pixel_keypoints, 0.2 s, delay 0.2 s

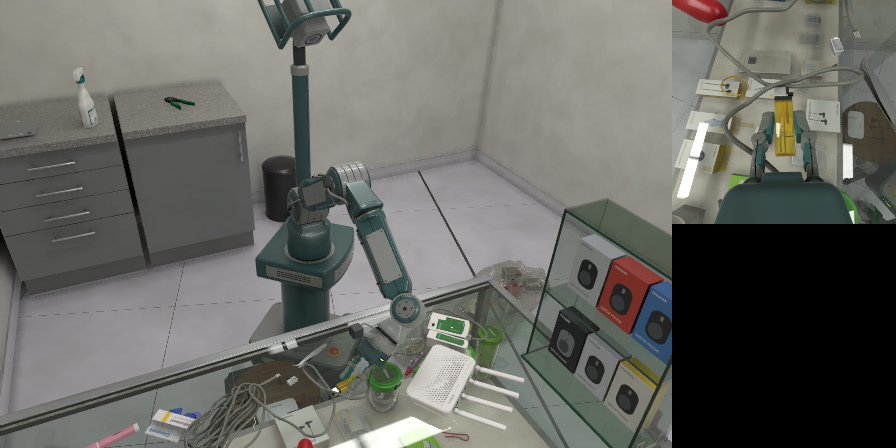R 29 344 1181, -65 76 -1, -53 -45 72, 21. Base. Camera 937, 0 -85 -53

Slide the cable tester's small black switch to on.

R551659497519728500512714494 B500500500
